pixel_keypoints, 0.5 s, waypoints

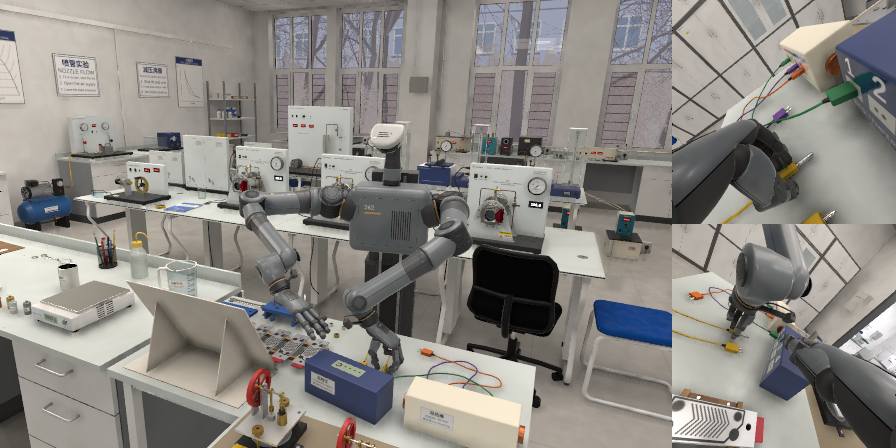R -99 323 1364, 10 98 14, 69 3 -72, 28, tips 58 103 74, 33 142 97, 6 153 101, -22 144 97. L 144 426 1375, -4 97 23, -95 -11 29, 23, tips 17 -27 123, 25 -67 124, 6 -66 124, -13 -40 67. Base. Camera 780, 2 -97 -26

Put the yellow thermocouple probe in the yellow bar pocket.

R461604499460659502472665497t500500500i500500500m500500500r500499501 L551656503542709501553714502t500495500i500504500m500504500r500500500
